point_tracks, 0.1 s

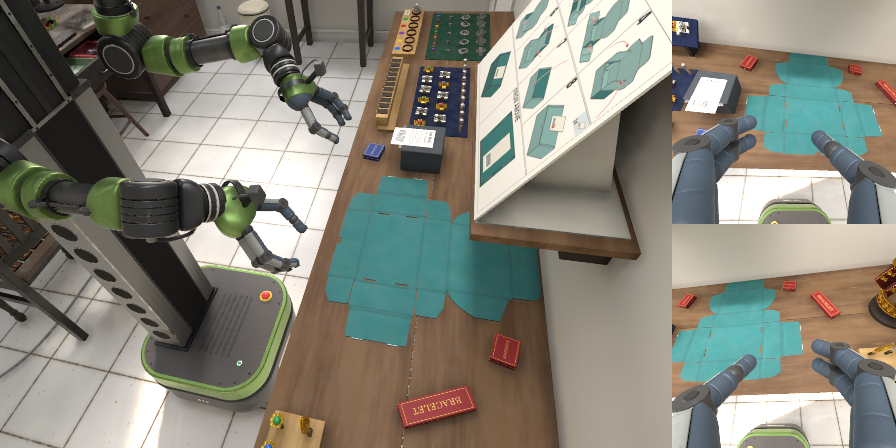R -73 35 688, 76 50 41, -19 78 -60, 60, tips 0 -39 145, 12 38 147, -12 38 147. L 4 -217 895, 73 58 35, -27 72 -64, 59, tips 0 39 145, 12 -38 147, -12 -38 147. Base. Camera 1581, -9 -65 -76
0: (231.7, 207.0, 0.639)
1: (298.0, 225.2, 0.711)
2: (286.1, 262.8, 0.664)
3: (0.000, -0.039, 0.145)
4: (0.012, 0.038, 0.147)
5: (-0.012, 0.038, 0.147)
10: (295.7, 88.4, 0.854)
11: (332.0, 136.4, 0.870)
12: (341.5, 116.2, 0.921)
13: (0.000, 0.039, 0.145)
14: (0.012, -0.038, 0.147)
15: (-0.012, -0.038, 0.147)
base: (0.000, 0.000, 0.000)

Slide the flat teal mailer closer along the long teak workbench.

0: (235.3, 216.0, 0.655)
1: (299.9, 232.7, 0.728)
2: (288.3, 270.2, 0.680)
10: (297.2, 97.4, 0.870)
11: (332.8, 144.4, 0.886)
12: (342.2, 123.9, 0.937)
